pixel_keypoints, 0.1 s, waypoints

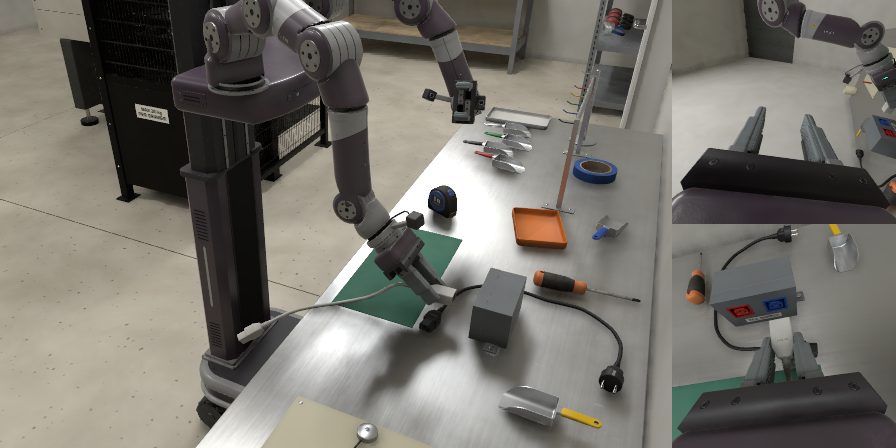R 183 125 1132, 67 74 5, -45 46 -77, 29. L 267 -262 1286, -26 15 -95, -4 99 16, 50. Base. Camera 1600, 0 -86 -51

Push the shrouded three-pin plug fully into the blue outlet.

R555528500598594491595603510 L627318500623340500625289500 B500500500
